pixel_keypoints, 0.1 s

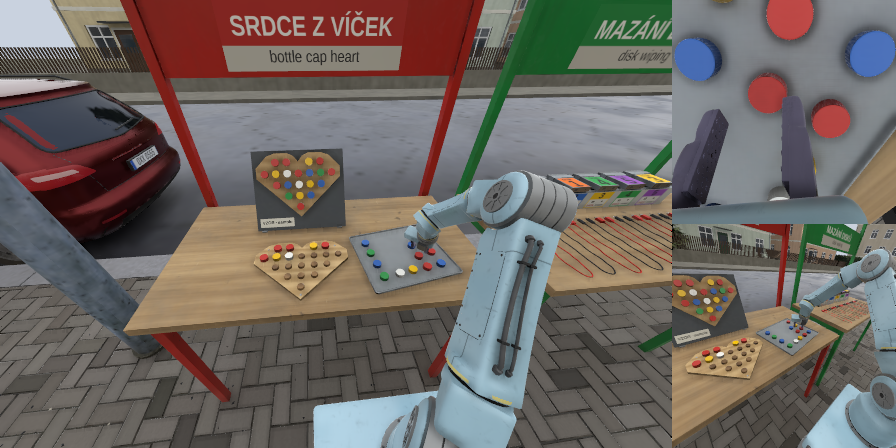R 337 97 849, 23 59 78, 77 38 -51, 41. Base. Camera 659, 0 -79 -62

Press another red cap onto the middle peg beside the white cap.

R591511502581532502596543502 B500500500
